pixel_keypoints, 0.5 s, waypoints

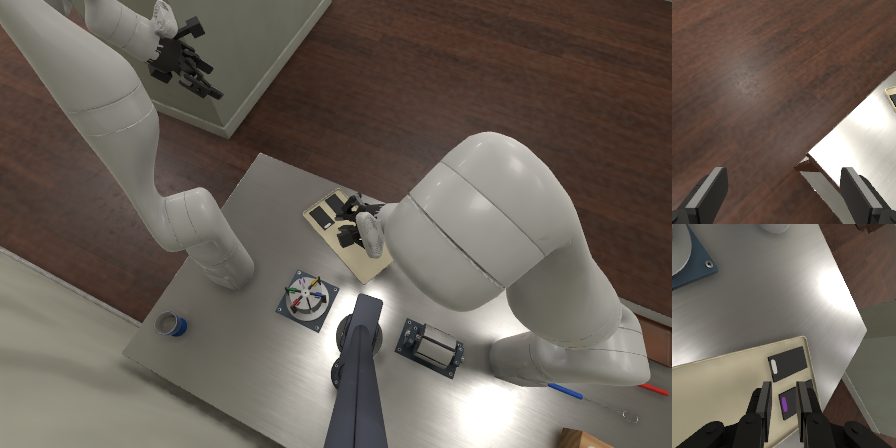R 22 -3 786, -58 0 82, -33 -92 -23, 20. L -287 -331 791, 53 15 83, 41 82 -40, 85. Camera 1644, 0 -42 -91

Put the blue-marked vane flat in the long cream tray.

R532555374496577381497549405 L327241500
